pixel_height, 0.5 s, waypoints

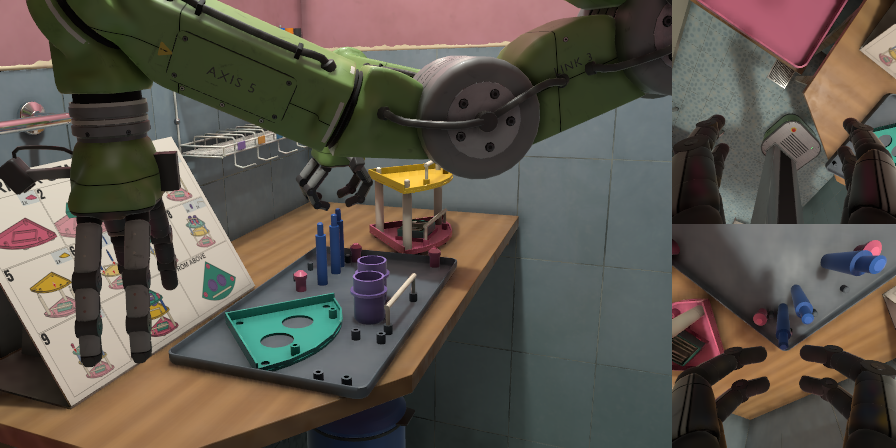R -16 288 1175, -13 96 26, -91 0 -42, 32, tips 18 -24 130, 18 24 131, -18 24 131, -18 -24 131. L -182 213 516, 0 100 0, -10 0 99, 126, tips 18 74 147, 18 -74 147, -18 -74 147, -18 74 147. Base. Camera 409, -1 27 96, 100 4 0

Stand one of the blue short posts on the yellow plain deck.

R333225078500500500501t500500501i500500500m500500500r500500500 L134307196 B500500500
